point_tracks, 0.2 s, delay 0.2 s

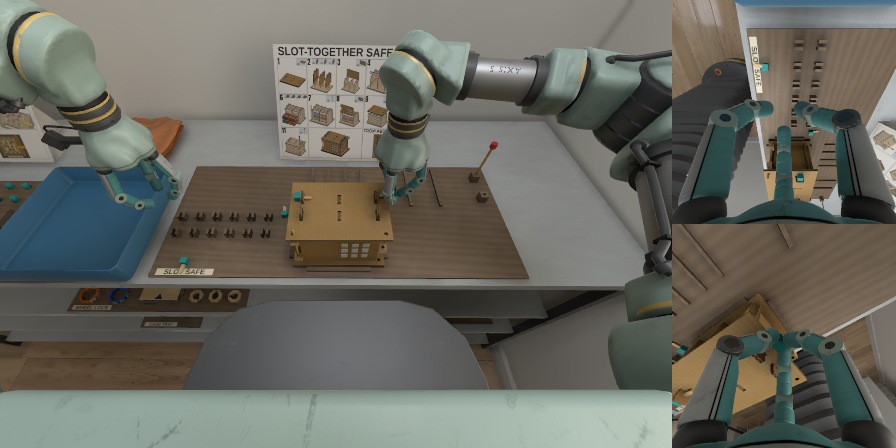R 126 -66 553, 8 59 80, 47 69 -55, 10, tips 0 -15 147, 7 4 144, -14 9 147. L -326 -57 485, 0 58 82, -50 -71 50, 29, tips 0 22 147, 20 -11 147, -19 -11 146. Base. Head 0 54. Camera 561, 0 -58 -82
0: (402.5, 143.5, 0.456)
1: (391.1, 186.8, 0.561)
2: (399.6, 195.8, 0.545)
3: (0.000, -0.015, 0.147)
4: (0.007, 0.004, 0.144)
5: (-0.014, 0.009, 0.147)
10: (112.5, 136.7, 0.387)
11: (155.2, 183.5, 0.497)
12: (159.4, 200.7, 0.473)
13: (0.000, 0.022, 0.147)
14: (0.020, -0.011, 0.147)
15: (-0.019, -0.011, 0.146)
base: (0.000, 0.000, 0.000)
head: (-0.001, 0.951)

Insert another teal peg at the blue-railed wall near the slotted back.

0: (400.6, 145.7, 0.458)
1: (390.5, 190.0, 0.560)
2: (396.1, 196.0, 0.549)
3: (0.000, -0.008, 0.144)
4: (0.006, 0.004, 0.144)
5: (-0.008, 0.000, 0.143)
10: (112.4, 136.3, 0.387)
11: (155.1, 183.2, 0.497)
12: (159.3, 200.5, 0.473)
13: (0.000, 0.022, 0.146)
14: (0.019, -0.011, 0.147)
15: (-0.020, -0.011, 0.146)
